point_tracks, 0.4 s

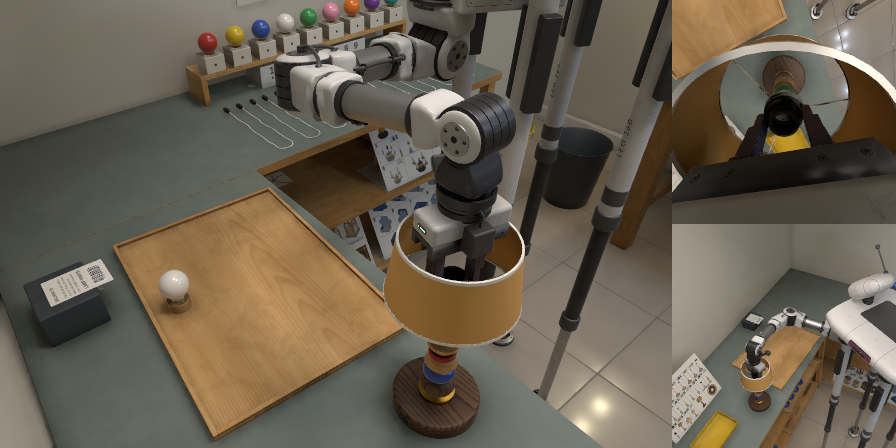R 156 75 696, 3 79 61, 92 -26 30, 48. Base. Camera 762, -3 -79 -61
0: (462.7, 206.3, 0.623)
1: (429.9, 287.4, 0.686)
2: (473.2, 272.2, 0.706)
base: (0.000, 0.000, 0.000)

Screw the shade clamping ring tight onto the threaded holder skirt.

0: (462.9, 206.3, 0.623)
1: (430.4, 281.2, 0.695)
2: (473.3, 278.1, 0.697)
